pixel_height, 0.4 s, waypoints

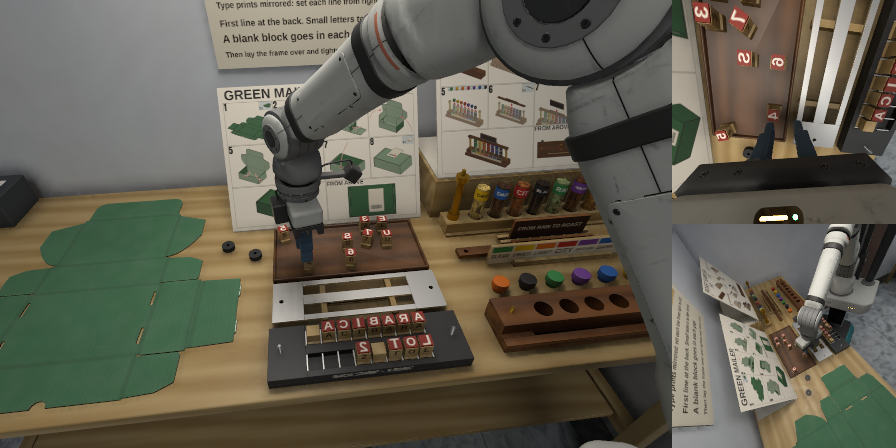R -62 444 474, 0 100 0, 31 0 -95, 27. Base. Camera 521, -1 63 77, 100 1 0

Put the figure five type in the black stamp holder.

R280218065501490501500 B500500500
